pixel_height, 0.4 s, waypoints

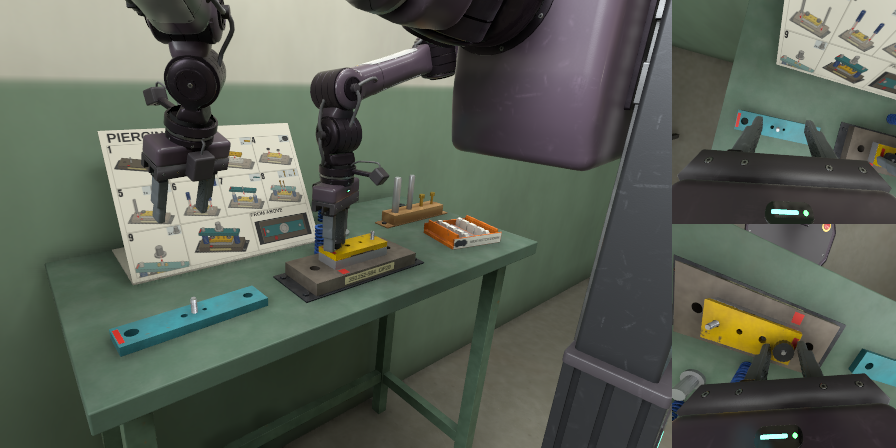R 10 315 779, 0 100 0, -44 0 -90, 38. L -230 209 629, -25 94 24, 68 -1 74, 60. Base. Camera 391, 1 34 94, 100 -4 0

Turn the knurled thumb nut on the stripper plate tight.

R334240078 L180207183 B500500500
